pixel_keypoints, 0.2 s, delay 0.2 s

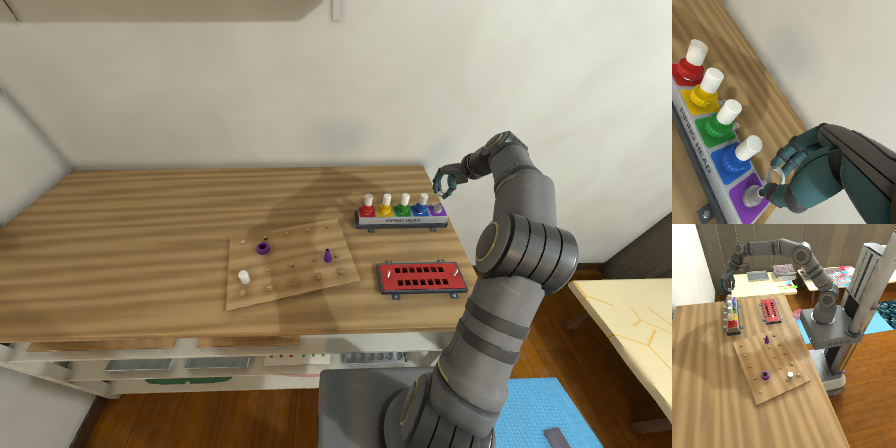R 311 -93 734, -1 70 71, -34 -67 66, 17, tips 12 23 104, 20 52 105, 5 53 105. Base. Camera 583, 0 -70 -72

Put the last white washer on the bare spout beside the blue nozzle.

R618411539606465542602458528t501510497i499495499m500496499 B500500500
